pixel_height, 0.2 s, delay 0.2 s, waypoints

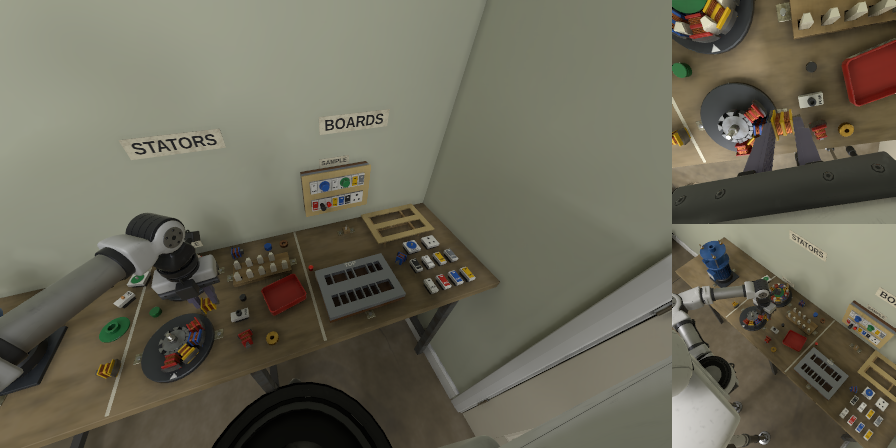R -312 516 288, 0 100 0, 92 0 38, 24. Base. Camera 640, 0 68 73, 100 0 0

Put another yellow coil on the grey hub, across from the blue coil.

R152325121500491500476 B500500500
